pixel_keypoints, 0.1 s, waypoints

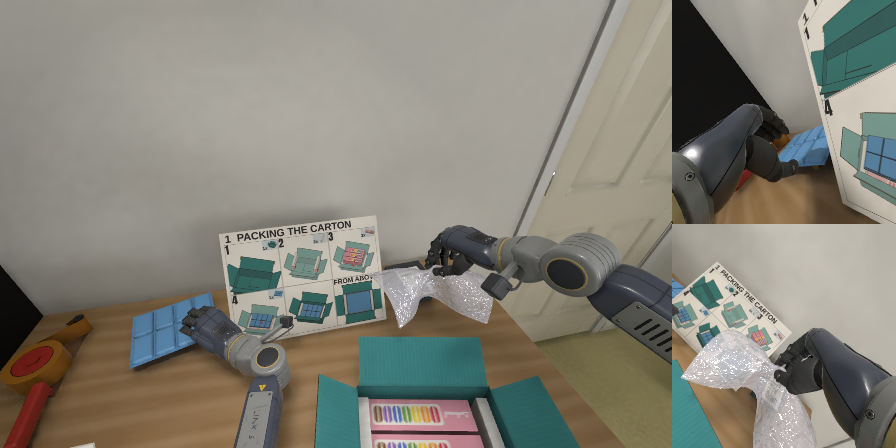R 200 86 574, -22 57 79, -48 -77 43, 0, tips 17 40 124, 22 56 127, 3 53 126, -12 47 122, -28 49 110. L -310 250 687, -62 36 69, 58 81 10, 44, tips 15 -17 124, 21 -76 125, 4 -76 125, -12 -77 122, -28 -79 109. Base. Head -11 33. Camera 685, 0 -84 -55

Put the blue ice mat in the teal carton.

R632514500601569500595556500t501519492i498484494m501493497r500500500 L391654571383678562367646562t500500500m500500500l500501500 B500500500
